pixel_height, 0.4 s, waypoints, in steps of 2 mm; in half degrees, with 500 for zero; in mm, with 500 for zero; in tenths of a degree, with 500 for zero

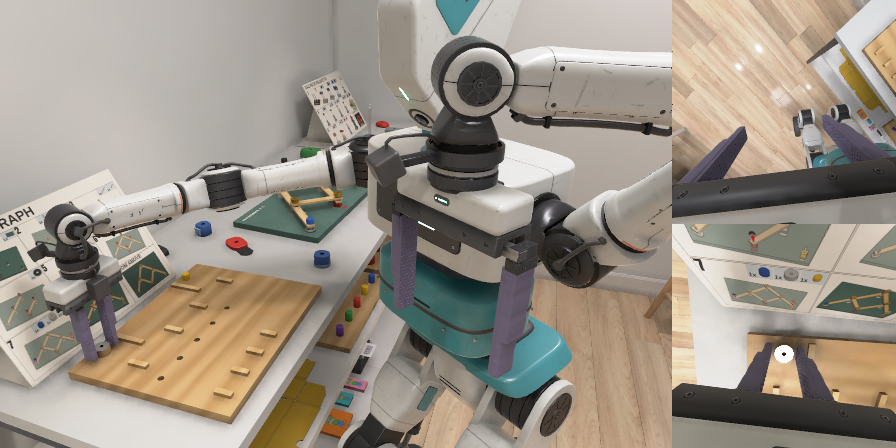R -461 628 793, 0 100 0, 40 0 91, 40. L 113 335 448, 0 100 0, -57 0 82, 128. Base. Camera 1442, -1 43 90, 100 2 0

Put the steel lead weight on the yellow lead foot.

R100345407500500500460
